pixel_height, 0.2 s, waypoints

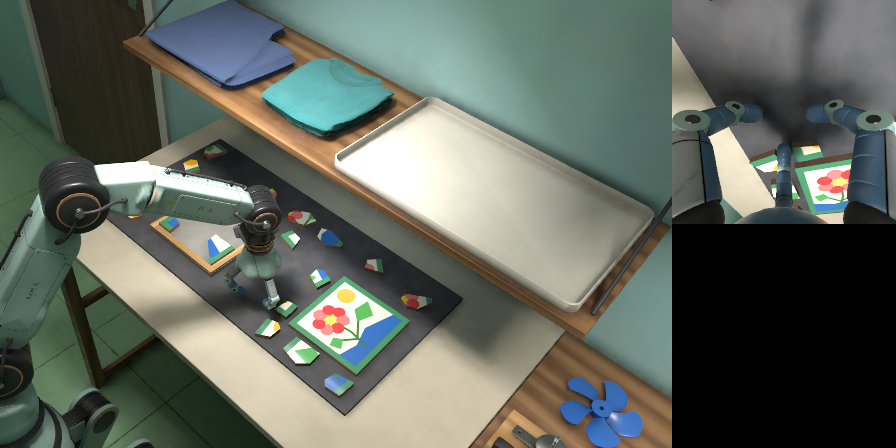R -87 1146 974, -2 100 1, 100 1 7, 54, tips 0 -34 136, 30 18 136, -31 18 136. Base. Camera 1178, 5 69 72, 100 -7 0

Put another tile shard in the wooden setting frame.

R273309031500502499501t500500500i501499500m500500501
